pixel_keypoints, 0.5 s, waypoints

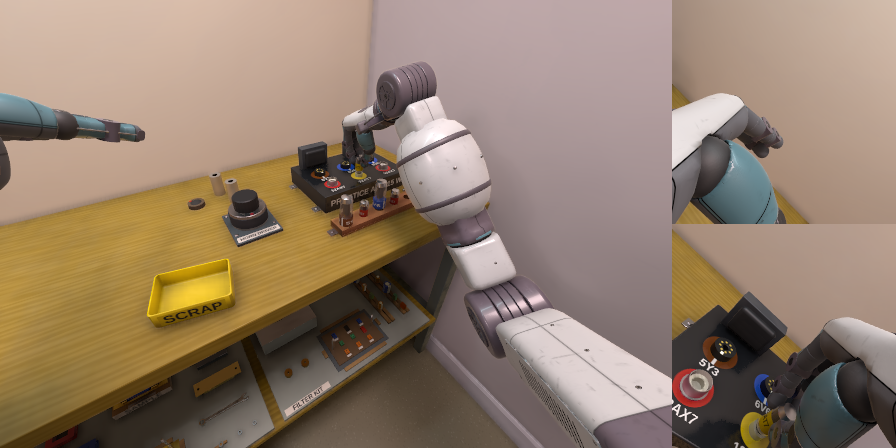R 65 -177 737, 8 60 79, -54 -64 54, 10, tips 20 41 153, 34 72 155, 8 72 153. L -331 -125 353, 17 -30 94, 98 16 -13, 119, tips 21 13 152, 30 -130 154, 6 -130 154. Base. Head -14 38. Camera 415, 0 -79 -61

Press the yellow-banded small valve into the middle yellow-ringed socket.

R523350516525412518521405510t504523492i497487495m500491496 L120347504 B500500500
